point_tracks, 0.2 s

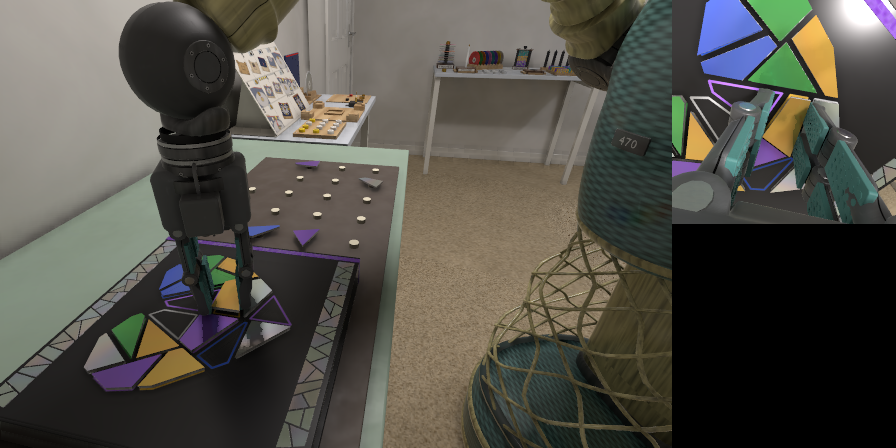R -127 70 406, 0 87 49, 97 -11 19, 30. Camera 1110, 0 -87 -50
0: (204.0, 187.0, 0.347)
1: (200.3, 287.5, 0.401)
2: (245.5, 281.2, 0.411)

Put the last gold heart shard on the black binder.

0: (203.8, 187.8, 0.347)
1: (193.3, 289.0, 0.400)
2: (252.1, 280.8, 0.412)
